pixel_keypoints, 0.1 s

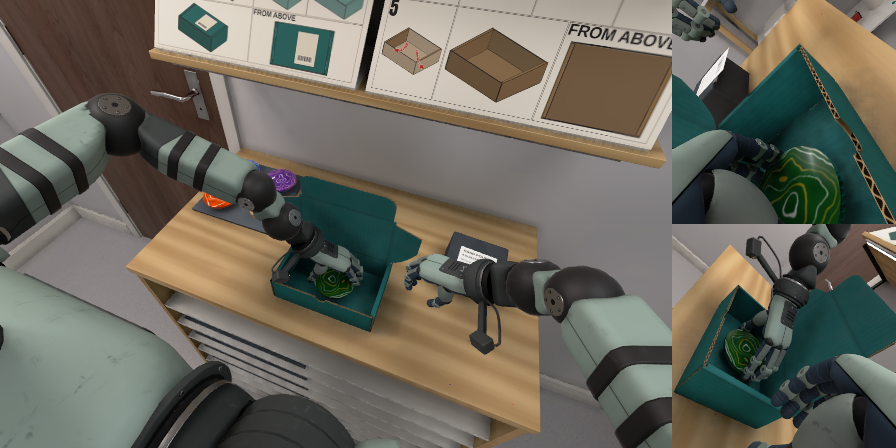R 151 122 585, -15 56 81, -70 -64 32, 31, tips 12 17 104, 17 61 105, 3 61 105, -10 62 102. L -4 123 714, -3 65 76, -100 -4 0, 81, tips 11 12 103, 17 -90 104, 4 -89 106, -10 -86 102. Base. Camera 645, 2 -66 -75

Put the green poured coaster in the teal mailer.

R613554501597619499572585502t500500500i499500500m500500500r500499500 L499540513476587512518589511t500491503i500505502m500503501r500501500 B500500500
